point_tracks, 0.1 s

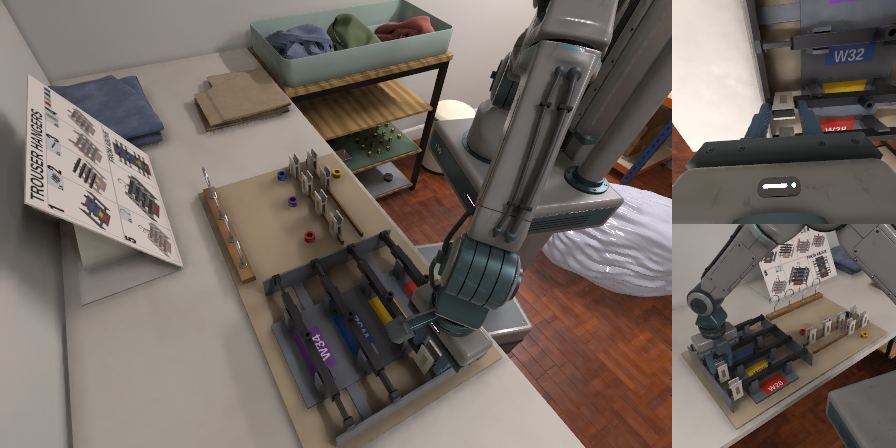R 149 200 569, -4 66 75, -47 -67 57, 40. Base. Camera 647, 4 -66 -75
0: (451.4, 314.0, 0.480)
1: (442.1, 367.7, 0.552)
2: (418.1, 334.1, 0.586)
base: (0.000, 0.000, 0.000)

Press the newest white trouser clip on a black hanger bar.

0: (452.9, 311.6, 0.474)
1: (443.3, 366.2, 0.547)
2: (419.1, 332.4, 0.581)
